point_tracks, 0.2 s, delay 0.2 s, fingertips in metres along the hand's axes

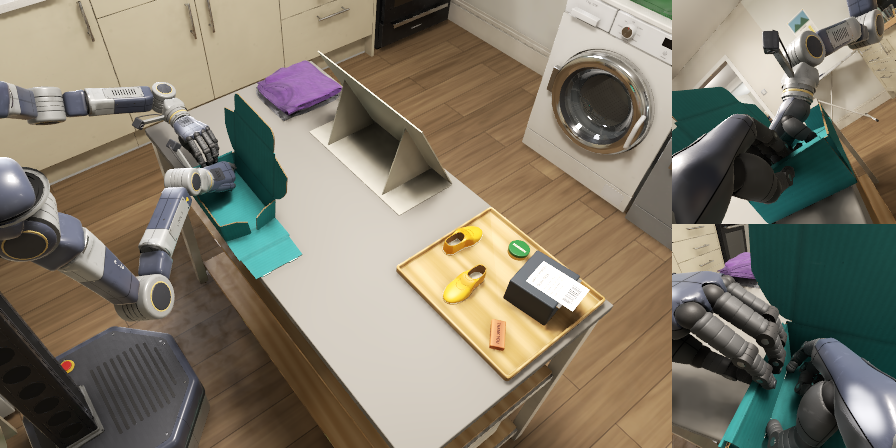R -335 -121 1542, -31 19 93, 82 -43 36, 41, tips 13 9 117, 15 86 118, 6 44 74, -10 40 66, -21 39 60. L -360 -162 1520, 41 88 25, -47 -3 88, 6, tips 15 -44 121, 21 -64 127, 4 -66 127, -13 -69 122, -28 -56 109. Base. Camera 1111, 0 -65 -76
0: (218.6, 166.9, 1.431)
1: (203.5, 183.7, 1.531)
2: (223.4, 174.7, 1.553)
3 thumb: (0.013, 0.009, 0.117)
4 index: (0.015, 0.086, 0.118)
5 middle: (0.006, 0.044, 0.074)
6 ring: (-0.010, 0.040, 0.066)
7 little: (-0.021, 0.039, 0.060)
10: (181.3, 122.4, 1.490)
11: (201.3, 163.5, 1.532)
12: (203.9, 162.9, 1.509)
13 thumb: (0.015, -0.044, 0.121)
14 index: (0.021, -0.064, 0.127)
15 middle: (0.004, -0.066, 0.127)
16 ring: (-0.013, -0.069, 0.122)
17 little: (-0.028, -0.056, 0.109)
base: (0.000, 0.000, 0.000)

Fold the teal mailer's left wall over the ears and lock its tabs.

0: (218.6, 168.8, 1.439)
1: (201.4, 181.6, 1.540)
2: (221.3, 172.7, 1.562)
3 thumb: (0.021, 0.009, 0.117)
4 index: (0.016, 0.086, 0.118)
6 ring: (-0.010, 0.040, 0.065)
7 little: (-0.021, 0.039, 0.059)
10: (182.6, 126.1, 1.495)
11: (202.4, 167.0, 1.535)
12: (204.4, 166.6, 1.517)
13 thumb: (0.016, -0.051, 0.119)
14 index: (0.020, -0.050, 0.123)
15 middle: (0.004, -0.056, 0.124)
16 ring: (-0.013, -0.067, 0.121)
